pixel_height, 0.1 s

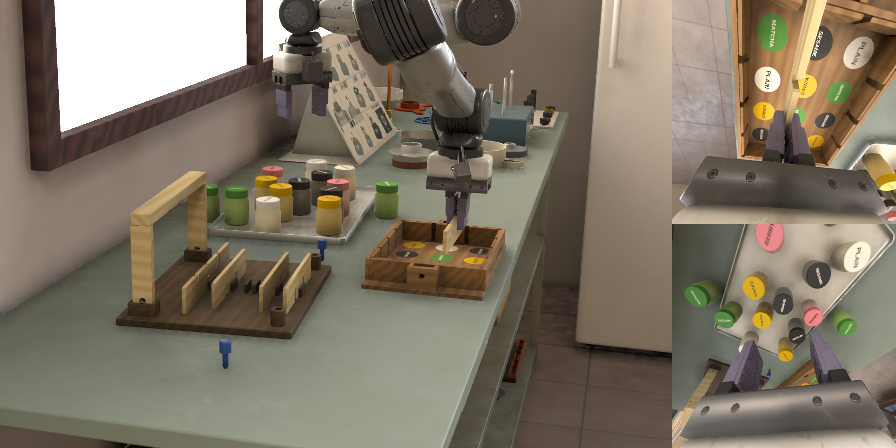R -55 340 2003, 0 100 0, 86 0 51, 59. L 198 459 1697, -1 100 -4, -97 0 26, 5. Base. Camera 539, 0 27 96, 100 -2 0

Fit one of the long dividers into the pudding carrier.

R301109198 L457222076499500500495 B500500500
